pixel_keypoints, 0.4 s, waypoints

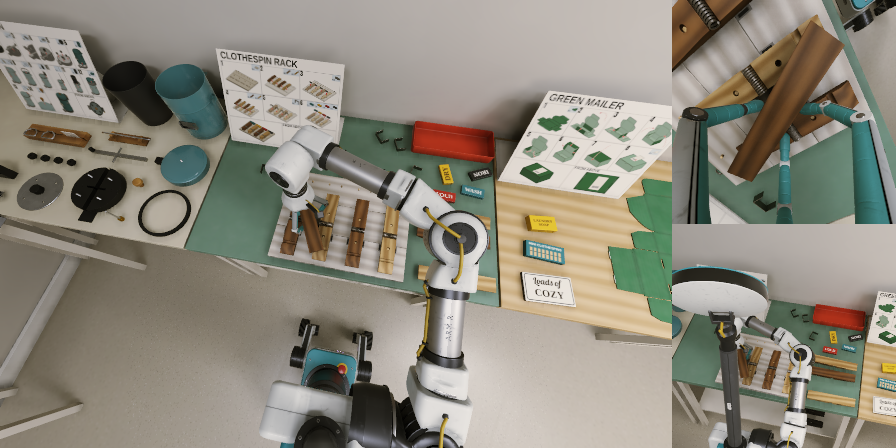R -98 -16 798, 0 35 93, -97 25 -9, 51, tips 0 -37 199, 24 16 199, -25 16 199. Base. Camera 1634, 0 -36 -93

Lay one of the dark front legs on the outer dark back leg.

R446464517462491508445486521t500510498i499493499m500494499 B500500500
